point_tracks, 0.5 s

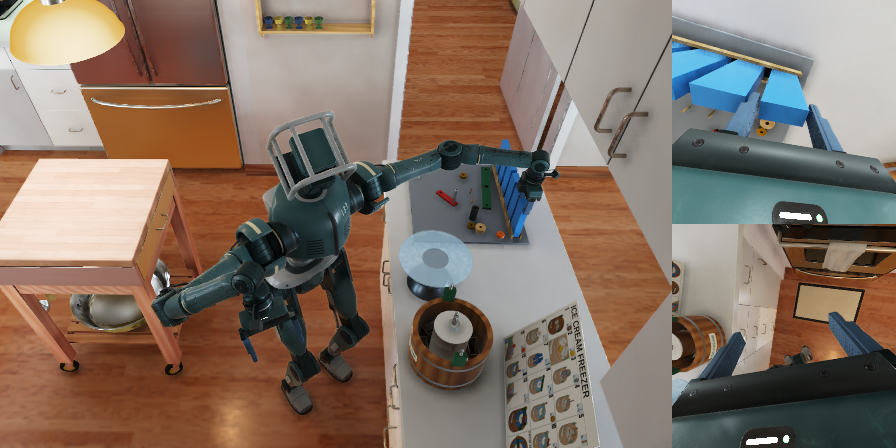R -144 301 1273, 27 86 44, -92 36 -13, 110. L 692 -69 1903, 1 68 73, 0 73 -68, 61. Base. Camera 1507, 0 -68 -73
0: (260.2, 307.2, 1.220)
1: (301.1, 335.3, 1.281)
2: (251.5, 355.9, 1.264)
10: (532.0, 179.8, 1.815)
11: (525.9, 212.0, 1.875)
12: (520.5, 196.5, 1.930)
base: (0.000, 0.000, 0.000)

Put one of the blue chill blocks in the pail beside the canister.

0: (260.2, 307.2, 1.220)
1: (301.1, 335.3, 1.281)
2: (251.5, 355.8, 1.264)
10: (532.3, 178.9, 1.812)
11: (525.8, 209.8, 1.877)
12: (521.2, 197.0, 1.923)
